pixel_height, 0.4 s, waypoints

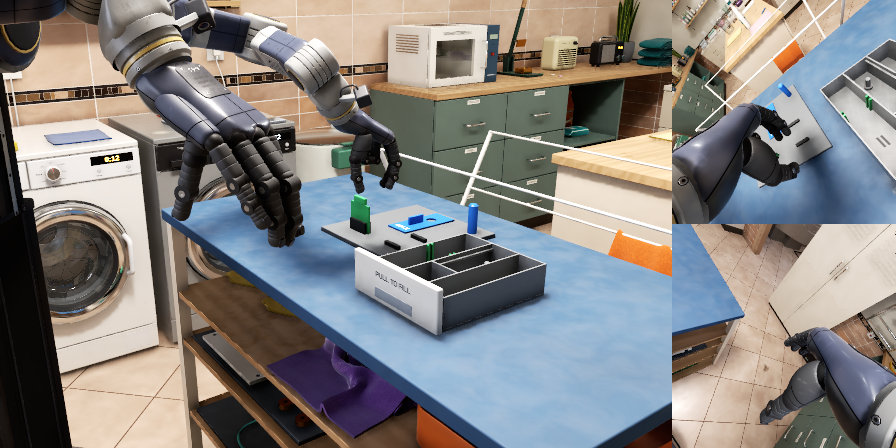R -93 188 568, 0 100 1, 90 0 -44, 96, tips 15 -12 123, 21 106 124, 4 106 125, -13 107 122, -28 104 102. L 64 317 1143, 0 100 0, -83 0 -55, 41, tips 15 -18 125, 24 -74 125, 6 -75 125, -10 -41 66, -22 -40 59. Base. Camera 463, 0 32 95, 100 1 0

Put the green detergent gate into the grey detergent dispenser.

R233215276500500500500 L361171131500499500501t500500500i500500500m500500500r500500500l501500501 B500500500
